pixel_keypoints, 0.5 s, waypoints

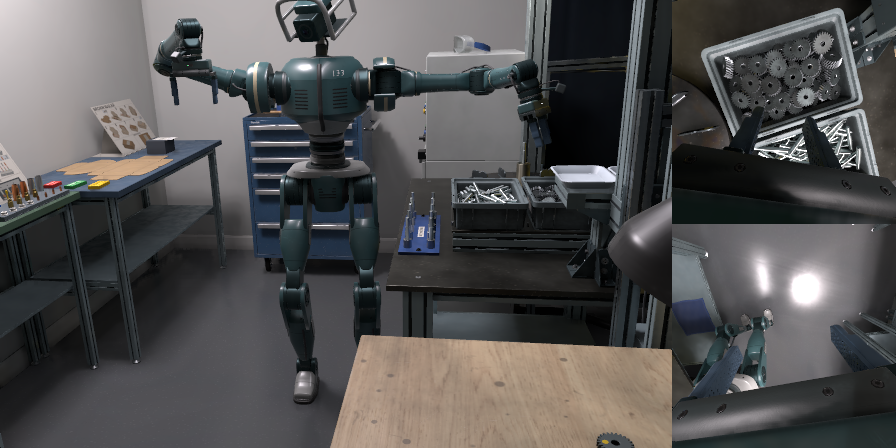R -430 -379 1851, 4 95 30, -100 2 7, 110. L 604 -241 1758, 29 95 8, -64 26 -72, 49. Base. Camera 1410, -4 -95 -30

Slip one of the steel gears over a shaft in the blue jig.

R356255500 L725369474745427463741426473 B500500500
